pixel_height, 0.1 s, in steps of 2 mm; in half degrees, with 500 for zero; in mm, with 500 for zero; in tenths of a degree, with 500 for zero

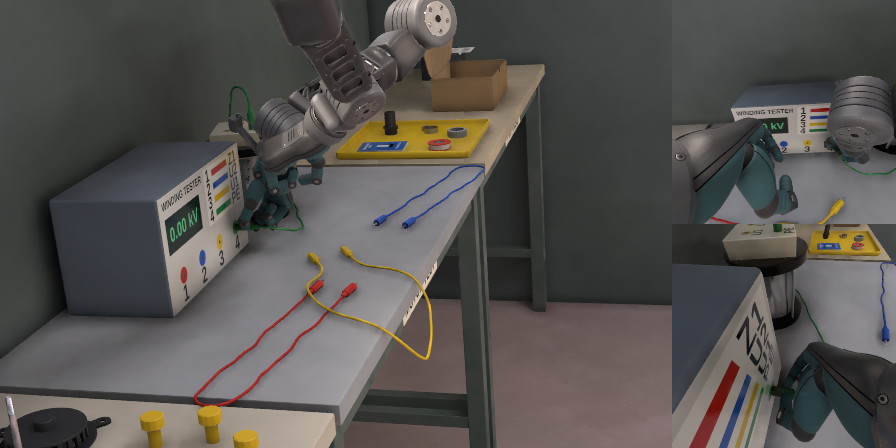R -213 600 1832, -57 80 -19, 32 42 85, 0, tips 15 36 106, 18 57 108, 7 45 63, -10 43 56. L -112 478 1660, -1 88 48, 100 1 1, 11, tips 17 -28 106, 17 -66 108, 6 -43 75, -10 -40 66. Base. Camera 1422, -3 31 95, 100 9 0

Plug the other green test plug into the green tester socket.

R245231411500500500500t505519488i504482486m500500503r500499502 L291187472500500500501t500501499i500500500m500500500r501500500 B500500500
